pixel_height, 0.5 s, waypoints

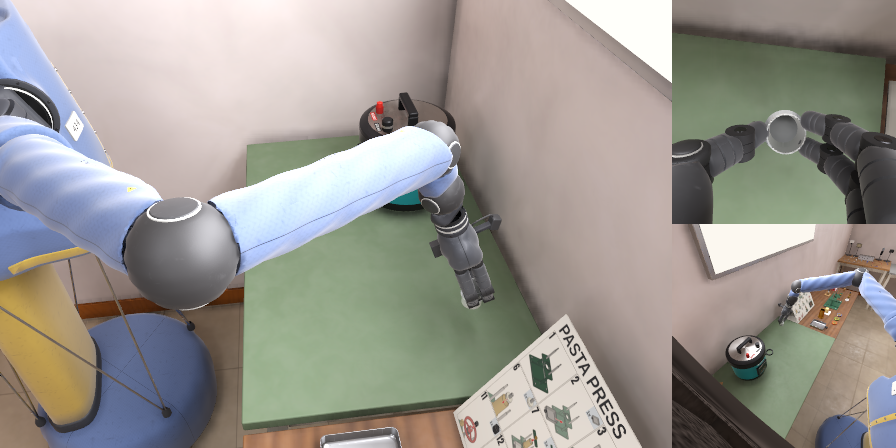R 250 801 728, 34 94 6, 17 0 -99, 30, tips 0 -27 176, 15 26 178, -15 26 179. Base. Camera 916, -2 66 75, 100 3 0

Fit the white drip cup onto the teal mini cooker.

R421206194500460501486t500512497i500492497m500489497
